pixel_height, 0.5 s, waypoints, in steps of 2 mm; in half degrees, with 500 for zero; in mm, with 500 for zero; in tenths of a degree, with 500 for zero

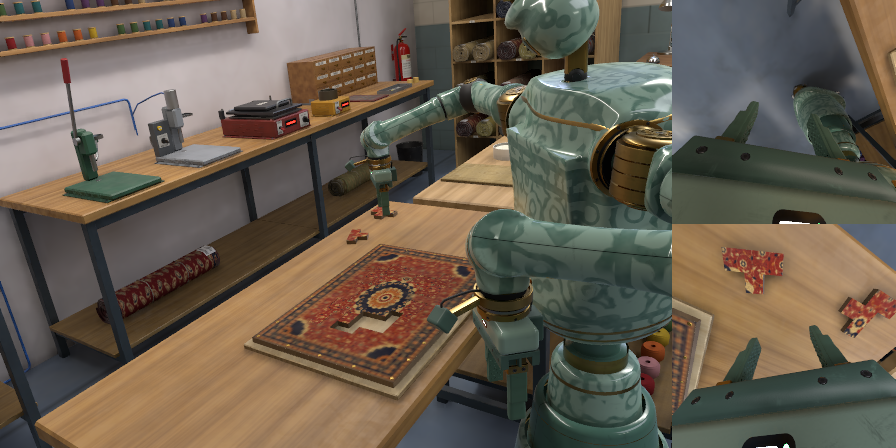R 72 575 1594, 0 100 -1, -9 1 100, 69. L 163 498 627, 1 100 0, -8 0 100, 69. Base. Camera 1511, -4 36 93, 99 12 0

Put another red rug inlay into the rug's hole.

R380200457501573500500 B500500500
